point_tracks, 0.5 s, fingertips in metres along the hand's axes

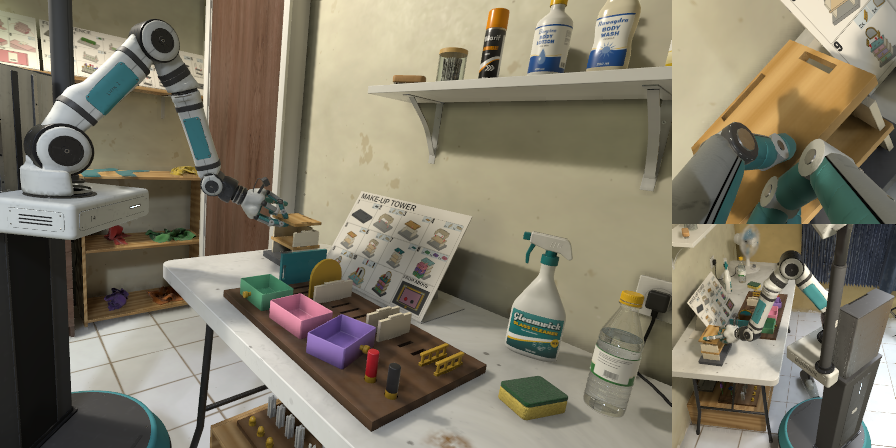R -167 -23 1292, 85 42 32, -46 88 6, 10, tips 0 0 142, -20 7 93, 8 17 152, -8 17 152, -98 -32 140. Base. Camera 1153, 10 -97 -20
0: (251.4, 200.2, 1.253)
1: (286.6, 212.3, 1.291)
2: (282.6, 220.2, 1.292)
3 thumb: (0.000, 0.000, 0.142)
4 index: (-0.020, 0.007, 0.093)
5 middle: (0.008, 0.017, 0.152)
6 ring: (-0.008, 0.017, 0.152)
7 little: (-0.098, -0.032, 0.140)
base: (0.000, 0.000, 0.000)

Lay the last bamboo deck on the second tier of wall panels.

0: (251.4, 205.3, 1.254)
1: (286.0, 218.5, 1.292)
2: (283.2, 223.8, 1.294)
3 thumb: (0.000, 0.016, 0.129)
5 middle: (0.004, 0.003, 0.146)
6 ring: (-0.004, 0.002, 0.146)
